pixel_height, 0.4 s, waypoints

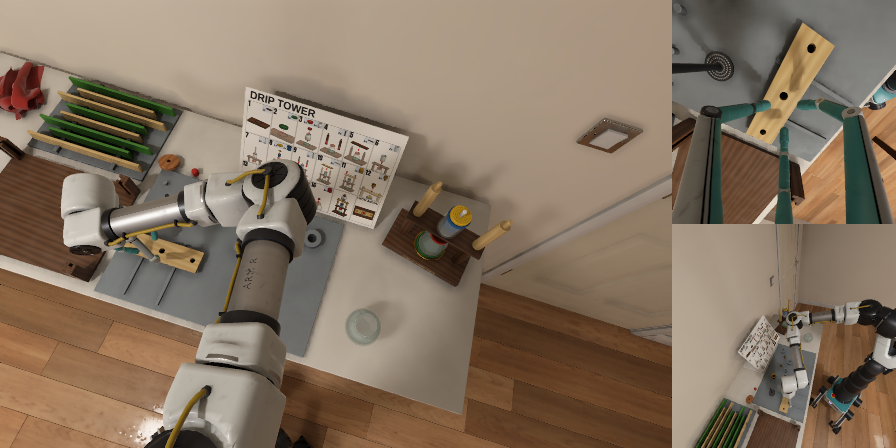R -381 937 292, 1 100 0, -29 0 -96, 46, tips 0 -30 200, 25 15 200, -25 15 199. Base. Camera 1001, 10 92 37, 99 -10 0

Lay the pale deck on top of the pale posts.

R146248061500499500508t500495500i505503500m495502500 B500500500
